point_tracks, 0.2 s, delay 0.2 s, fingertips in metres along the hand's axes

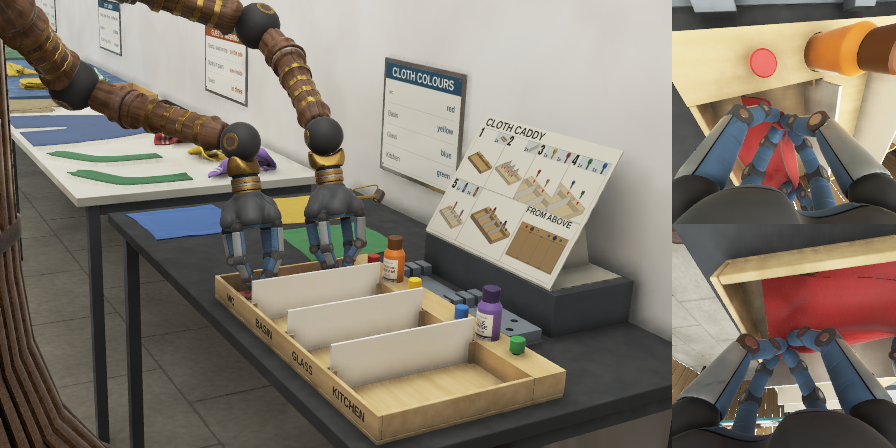R -155 115 1816, 13 99 -2, 90 -13 -41, 0, tips 0 -8 176, 21 0 179, -1 10 176, -21 -1 179. L 11 94 1906, 13 99 -1, 91 -13 -40, 0, tips 0 7 176, 21 0 180, 0 -13 178, -21 0 179. Base. Camera 1521, 3 -96 -29
0: (249.9, 221.2, 1.819)
1: (253.3, 281.0, 1.821)
2: (262.0, 280.0, 1.812)
3 thumb: (0.000, -0.008, 0.176)
4 index: (0.021, 0.000, 0.179)
5 middle: (-0.001, 0.010, 0.176)
6 ring: (-0.021, -0.001, 0.179)
10: (332.9, 211.1, 1.908)
11: (344.7, 267.1, 1.902)
12: (336.1, 268.2, 1.910)
13 thumb: (0.000, 0.007, 0.176)
14 index: (0.021, 0.000, 0.180)
15 middle: (0.000, -0.013, 0.178)
16 ring: (-0.021, 0.000, 0.179)
base: (0.000, 0.000, 0.000)

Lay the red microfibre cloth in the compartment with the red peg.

0: (251.2, 224.6, 1.815)
1: (255.1, 284.6, 1.815)
2: (263.8, 283.4, 1.806)
3 thumb: (0.000, 0.008, 0.165)
4 index: (0.020, 0.000, 0.179)
5 middle: (0.000, -0.015, 0.158)
6 ring: (-0.020, 0.000, 0.179)
10: (334.5, 214.7, 1.904)
11: (346.8, 270.7, 1.896)
12: (338.2, 271.9, 1.904)
13 thumb: (0.000, -0.003, 0.170)
14 index: (0.020, 0.000, 0.179)
15 middle: (0.000, 0.002, 0.169)
16 ring: (-0.019, 0.000, 0.179)
